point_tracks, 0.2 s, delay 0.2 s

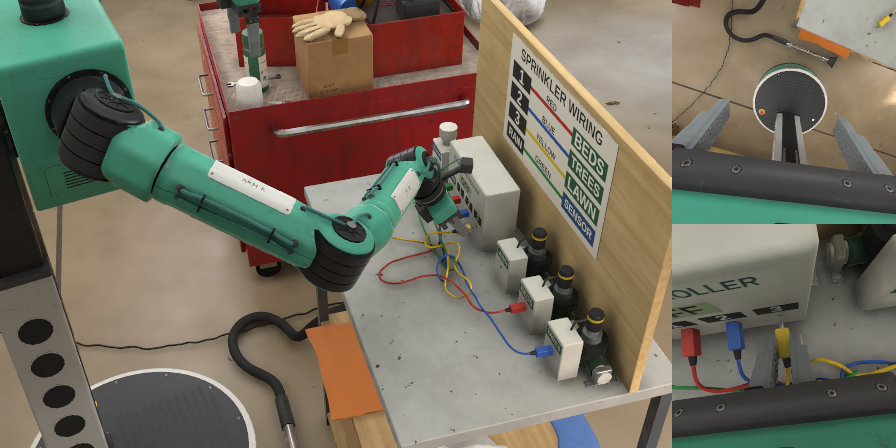R 259 7 1759, 57 55 62, 25 60 -76, 13. L -185 -377 1728, 4 78 62, 41 56 -72, 110. Base. Camera 1167, -4 -78 -62
0: (431.7, 193.3, 1.685)
1: (457.8, 221.5, 1.771)
2: (463.6, 231.0, 1.746)
10: (237.2, -19.5, 1.654)
11: (254.6, 50.4, 1.682)
12: (233.1, 24.8, 1.775)
base: (0.000, 0.000, 0.000)

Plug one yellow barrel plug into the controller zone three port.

0: (436.1, 192.4, 1.687)
1: (463.5, 222.3, 1.768)
2: (467.1, 228.1, 1.753)
10: (237.2, -19.5, 1.654)
11: (254.7, 50.4, 1.682)
12: (233.1, 24.8, 1.775)
